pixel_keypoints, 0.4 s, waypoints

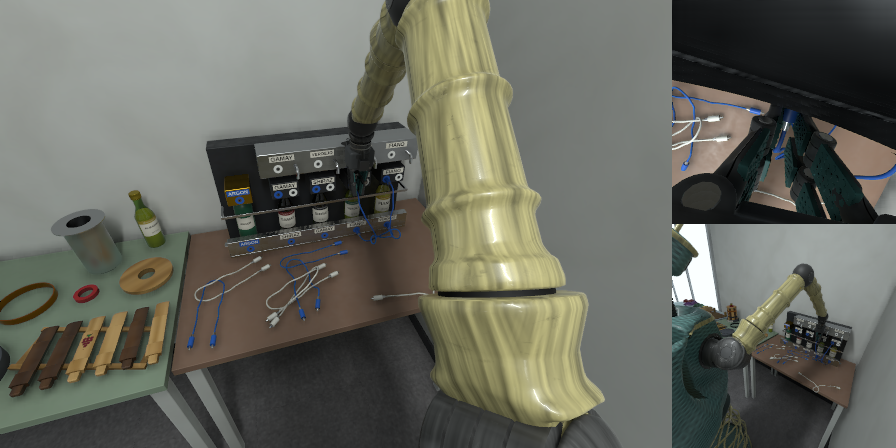R 69 -123 1017, -3 73 68, 96 -17 23, 14. Base. Head -42 37. Camera 761, 0 -80 -60

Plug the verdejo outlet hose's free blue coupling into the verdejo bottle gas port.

R521394509515440513521439510 B500500500 E501500
